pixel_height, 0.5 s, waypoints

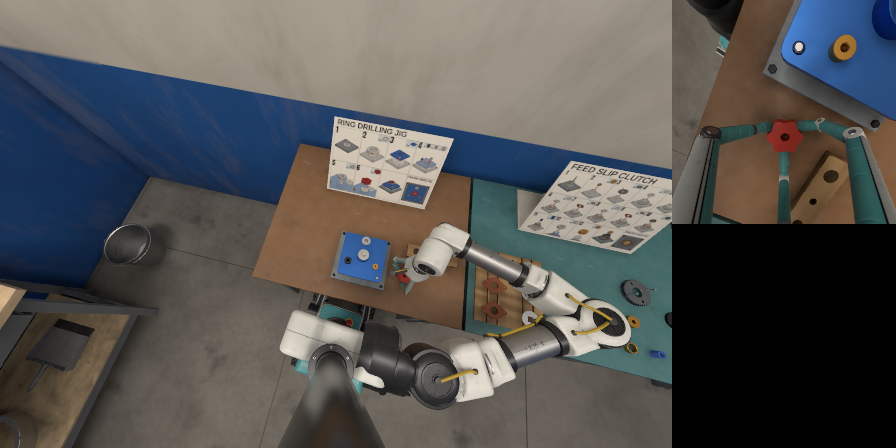R 249 934 153, 0 100 0, 29 0 96, 43, tips 0 -26 199, 25 15 199, -24 14 199. Base. Camera 957, 0 93 36, 100 1 0

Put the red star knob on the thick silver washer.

R405270094500488500486t500516496i479487494m521488493 B500500500
